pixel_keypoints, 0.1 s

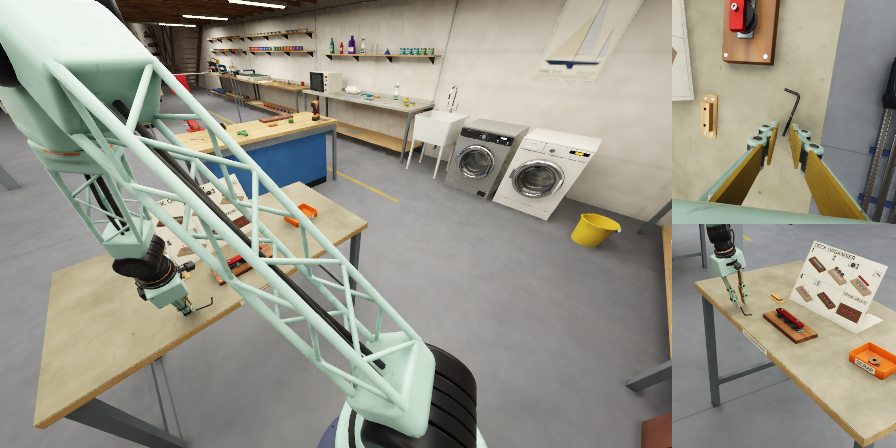R -535 298 802, -16 65 74, 63 64 -43, 24. Base. Camera 769, 0 -79 -61

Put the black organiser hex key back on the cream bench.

R334592469346608473350623472
